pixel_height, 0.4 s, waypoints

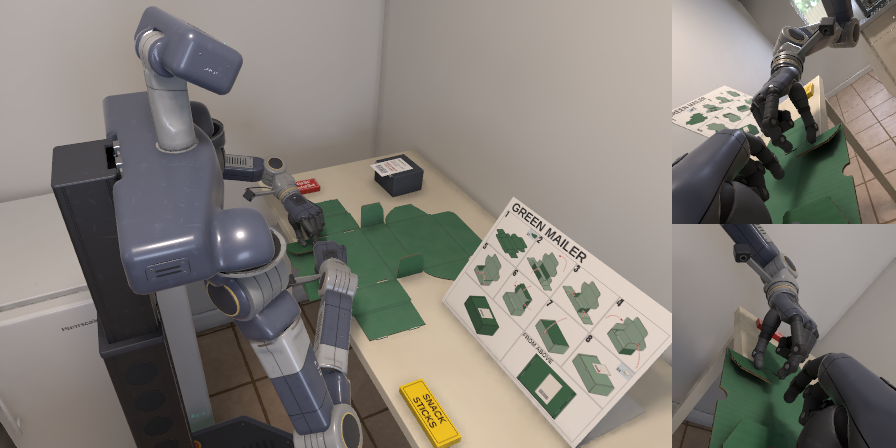R -23 843 970, -6 87 49, -10 -49 87, 28, tips 15 17 117, 16 77 118, 6 44 70, -9 41 62, -21 40 56. L -56 844 1061, 29 87 -40, -51 49 71, 28, tips 15 -17 118, 16 -77 118, 6 -44 70, -10 -40 61, -21 -40 56. Base. Camera 881, 1 59 81, 100 -2 0

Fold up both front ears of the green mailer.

R324260071499501499513t500490502i499510502m500500505r500499503l500500502 L307231072501500500513t500510502i499490502m500500504r500500502l501501503 B500500500
